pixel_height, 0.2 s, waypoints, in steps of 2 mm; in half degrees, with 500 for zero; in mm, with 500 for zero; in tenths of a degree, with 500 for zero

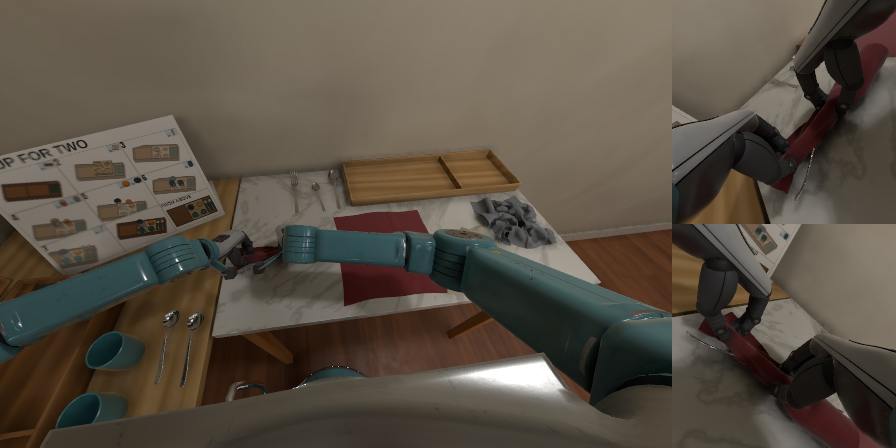R -137 544 317, -12 99 -1, -33 -3 94, 3, tips 15 39 123, 21 56 124, 4 58 124. L -243 544 300, 12 99 2, -8 3 -100, 0, tips 16 -41 122, 21 -56 124, 4 -57 124. Base. Camera 1402, 0 79 61, 100 0 0

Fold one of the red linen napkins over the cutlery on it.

R286252428500500500498t502511496i499493497m500498499 L246257429500500500499t500495498i499504498m500500501 B500500500
